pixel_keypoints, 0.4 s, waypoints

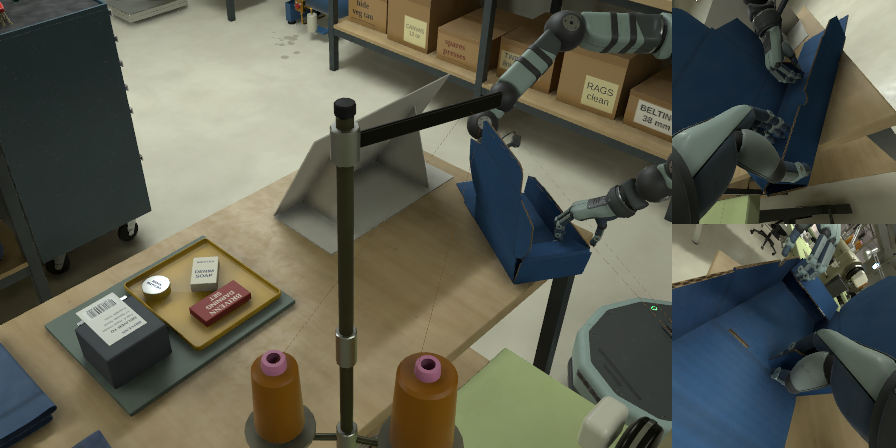R 367 -27 1616, 5 80 59, 17 58 -80, 0, tips 13 35 103, 18 44 105, 4 45 104, -10 46 102. L 500 26 1466, -7 78 63, 92 30 -27, 51, tips 12 -8 105, 18 -70 105, 4 -73 105, -10 -71 102. Base. Camera 1808, -1 -79 -61

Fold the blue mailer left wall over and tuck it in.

R663415501658478501661485501t503527485i498480489m500493496r500498499 L757446499757524499723508499t500501500i500500500m500501500r500500500 B500500500
